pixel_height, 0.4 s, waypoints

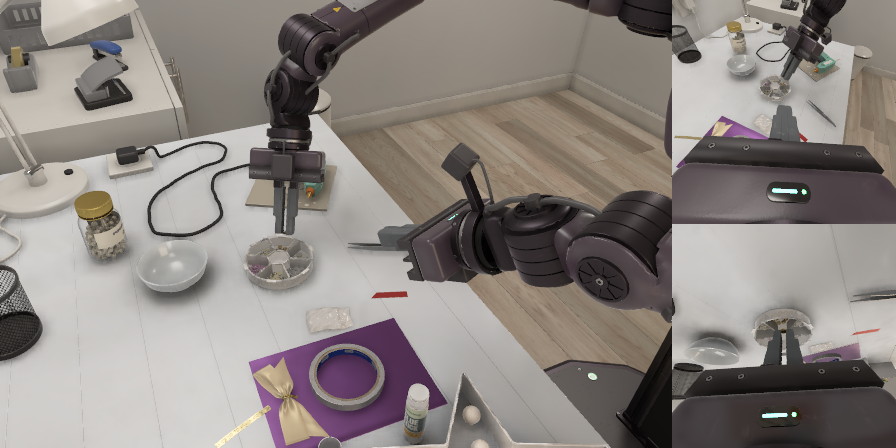R -84 524 674, -7 86 -50, 99 0 -13, 6. L 63 411 508, -60 49 64, 73 1 68, 0. Camera 573, 0 61 79, 100 1 0

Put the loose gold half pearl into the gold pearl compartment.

R283231040500500500494 L390236163
